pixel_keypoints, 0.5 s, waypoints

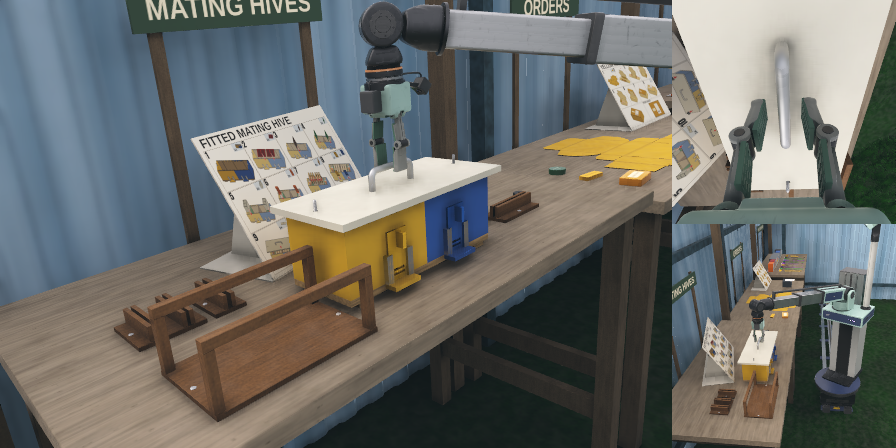R 96 -111 982, 10 95 31, 66 17 -73, 34. Camera 408, -10 -95 -31

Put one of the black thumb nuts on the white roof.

R560271546548371539580371534
